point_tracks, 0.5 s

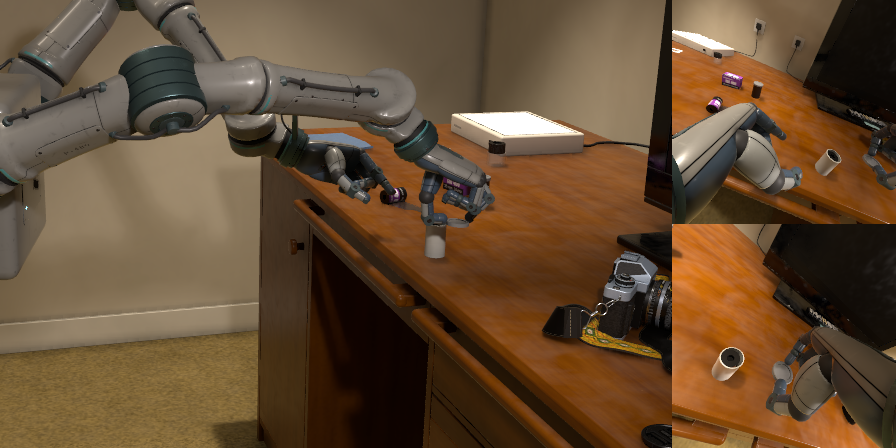R 175 3 1622, 4 95 30, 99 -8 14, 8, tips 18 27 104, 18 68 105, 7 32 71, -8 28 65, -17 31 57. L 63 -50 1761, 62 68 -38, -66 19 -73, 26, tips 15 -17 122, 16 -79 123, 6 -36 86, -8 -32 78, -18 -32 71. Camera 525, 3 -96 -28
0: (455.5, 144.5, 1.585)
1: (446.6, 226.0, 1.620)
2: (465.0, 224.4, 1.624)
3: (0.018, 0.027, 0.104)
4: (0.018, 0.068, 0.105)
5: (0.007, 0.032, 0.071)
6: (-0.008, 0.028, 0.065)
7: (-0.017, 0.031, 0.057)
10: (327.7, 140.9, 1.806)
11: (365.8, 193.5, 1.744)
12: (384.1, 188.5, 1.777)
13: (0.015, -0.017, 0.122)
14: (0.016, -0.079, 0.123)
15: (0.006, -0.036, 0.086)
16: (-0.008, -0.032, 0.078)
17: (-0.018, -0.032, 0.071)

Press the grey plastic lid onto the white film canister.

0: (432.1, 138.1, 1.647)
1: (427.0, 216.4, 1.683)
2: (439.3, 214.6, 1.688)
3: (0.018, 0.033, 0.102)
4: (0.019, 0.060, 0.102)
6: (-0.008, 0.028, 0.064)
7: (-0.017, 0.031, 0.058)
10: (327.8, 140.9, 1.806)
11: (365.9, 193.5, 1.744)
12: (384.1, 188.6, 1.777)
15: (0.006, -0.036, 0.087)
16: (-0.008, -0.031, 0.078)
